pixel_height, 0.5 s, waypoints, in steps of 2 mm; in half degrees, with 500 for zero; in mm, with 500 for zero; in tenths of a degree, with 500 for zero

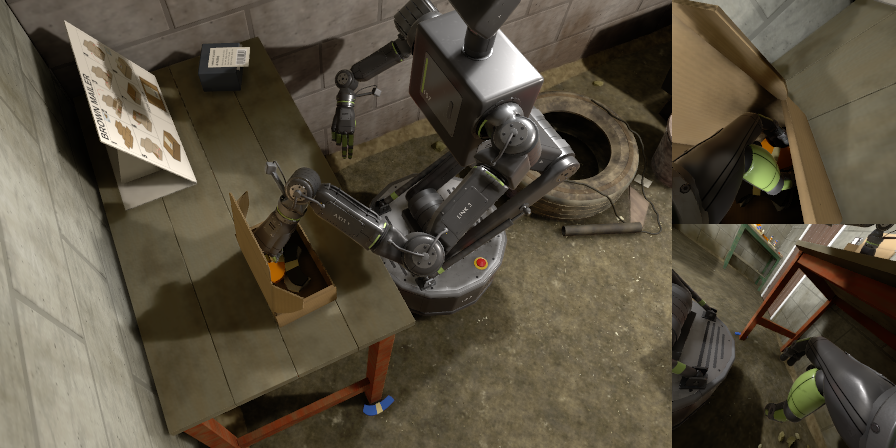R 4 1498 1133, -3 93 -37, -7 -37 -93, 70, tips 15 4 124, 24 89 125, 6 89 126, -10 40 66, -21 39 59. L -184 1177 590, 1 100 0, 78 0 62, 42, tips 15 -18 124, 24 -73 125, 7 -77 125, -10 -40 66, -22 -39 60. Base. Camera 1995, -2 87 49, 100 2 0

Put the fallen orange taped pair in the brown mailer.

R347147249500500500499t500500500m500500500r500500500l500500499 L270250409500511500492t500497500i500508500m500505500r500500499l500500499 B500500500
